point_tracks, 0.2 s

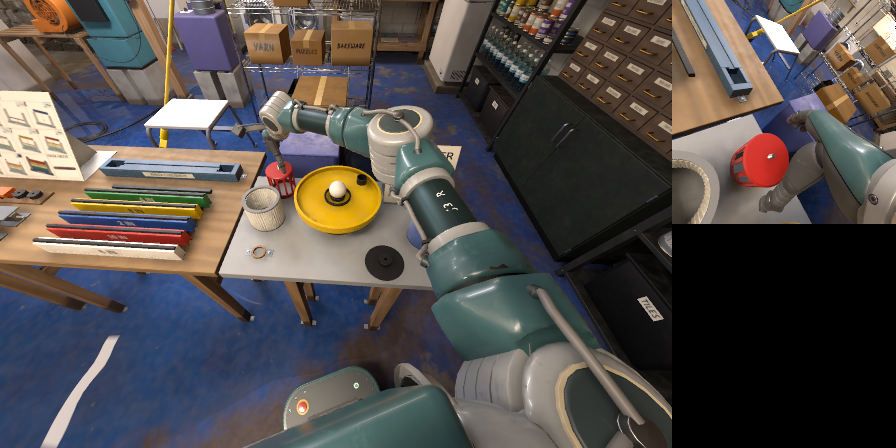R -195 -214 740, 1 60 80, -46 -71 53, 96, tips 15 -20 119, 21 113 120, 5 114 121, -12 114 117, -28 112 97. Base. Camera 599, 0 -60 -80
0: (266.8, 123.7, 0.644)
1: (281.8, 168.4, 0.709)
2: (270.4, 148.9, 0.771)
3: (0.015, -0.020, 0.119)
4: (0.021, 0.113, 0.120)
5: (0.005, 0.114, 0.121)
6: (-0.012, 0.114, 0.117)
7: (-0.028, 0.112, 0.097)
base: (0.000, 0.000, 0.000)

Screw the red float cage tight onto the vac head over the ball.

0: (267.0, 126.2, 0.649)
1: (281.8, 170.5, 0.713)
2: (270.5, 151.2, 0.776)
6: (-0.012, 0.115, 0.117)
